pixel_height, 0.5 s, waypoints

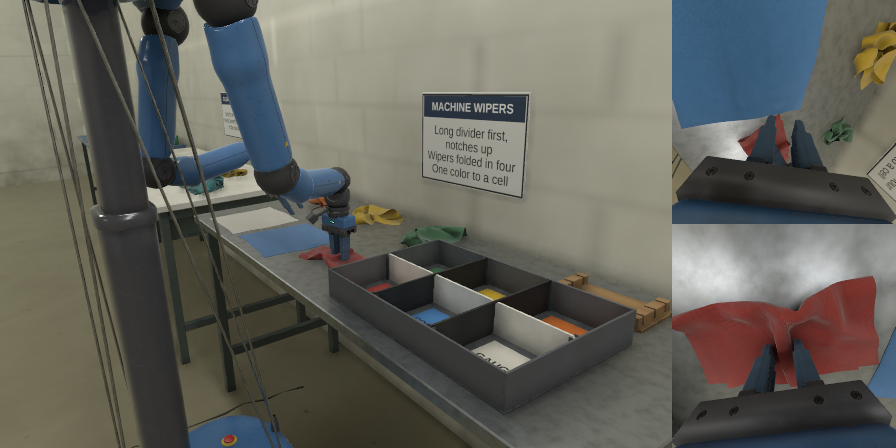R -10 498 1343, 1 100 1, -70 0 71, 28. L -147 390 1497, 49 87 7, 80 -48 36, 24. Base. Camera 512, -1 29 96, 100 5 0

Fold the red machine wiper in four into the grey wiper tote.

R339256009499500500485 L294207122 B500500500
